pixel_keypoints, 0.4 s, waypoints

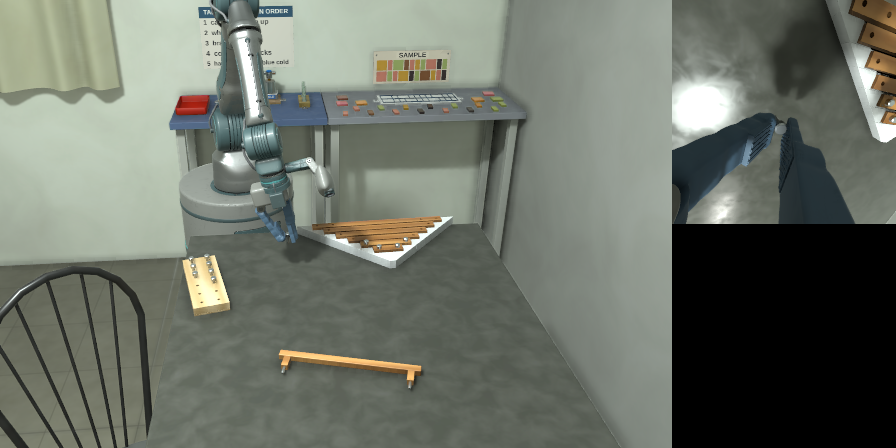R -110 29 1547, 21 86 46, 97 -22 -5, 11. Base. Camera 1584, 0 -89 -46

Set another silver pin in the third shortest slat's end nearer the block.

R496438546502503544510501545 B500500500
